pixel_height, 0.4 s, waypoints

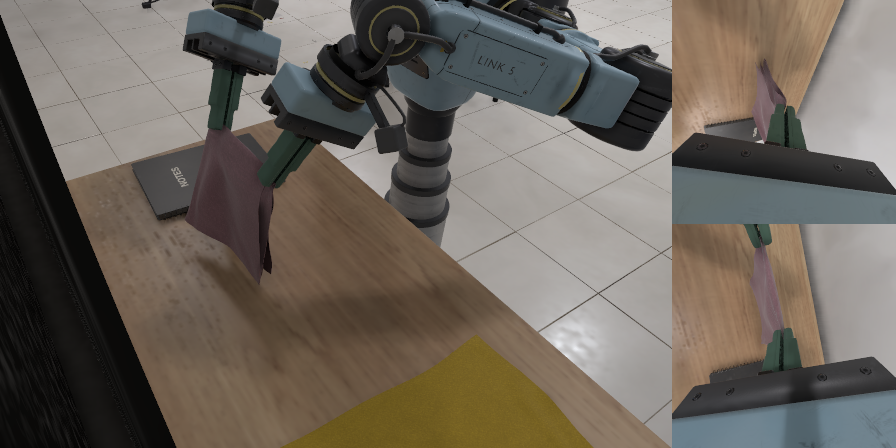R -135 368 619, -16 78 -60, -71 -51 -48, 2. L -60 369 510, -55 83 -8, -71 -52 -47, 2. Camera 545, 2 65 76, 100 -3 0

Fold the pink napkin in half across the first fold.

R263152108500500501498 L315203108500500501499
